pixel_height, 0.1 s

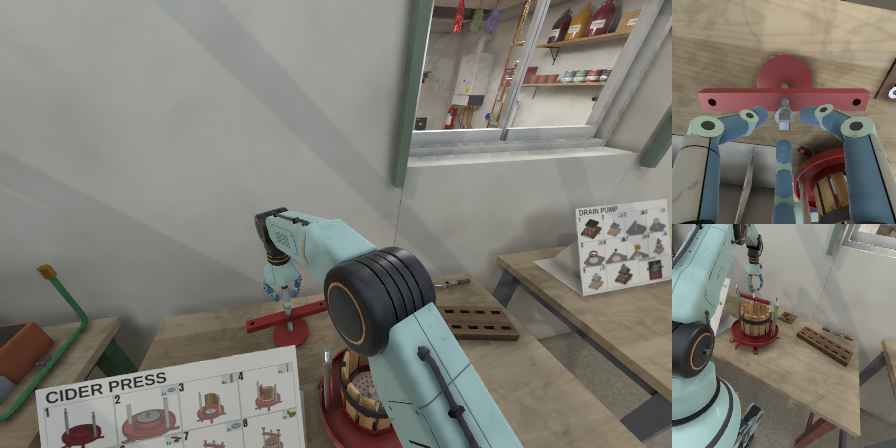R -147 532 481, 0 100 1, 98 0 -18, 38, tips 0 -27 147, 23 13 147, -24 14 147. Base. Camera 693, 0 50 86, 100 0 0

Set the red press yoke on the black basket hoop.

R286304135500500500501t500499500i499500500m499501500 B500500500
